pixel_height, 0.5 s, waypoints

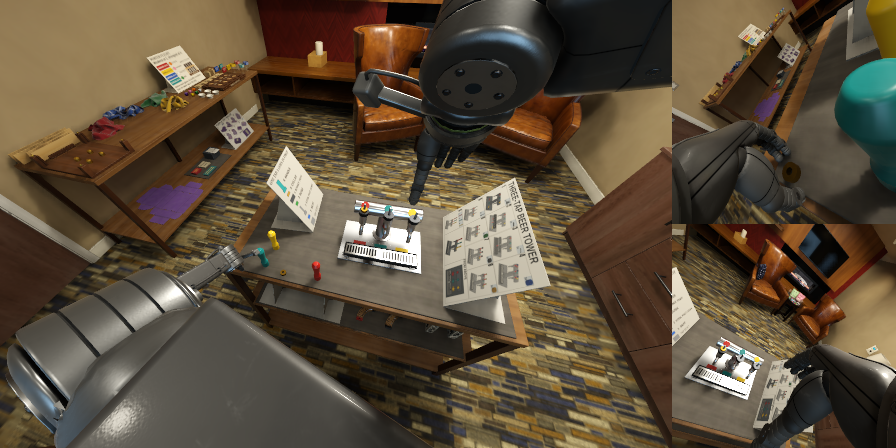R 128 205 259, 0 100 0, 49 0 87, 81, tips 13 -10 103, 18 89 104, 3 90 105, -11 90 102, -24 88 86. L -368 753 430, 0 100 0, 61 0 -79, 40, tips 12 -13 104, 20 -66 106, 5 -66 105, -8 -33 55, -18 -33 50. Base. Camera 775, 0 77 64, 100 0 0

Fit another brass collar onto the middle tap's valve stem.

R424176570 L238263022500500500483t500493500i500511500m500509500r500500500l500500500 B500500500
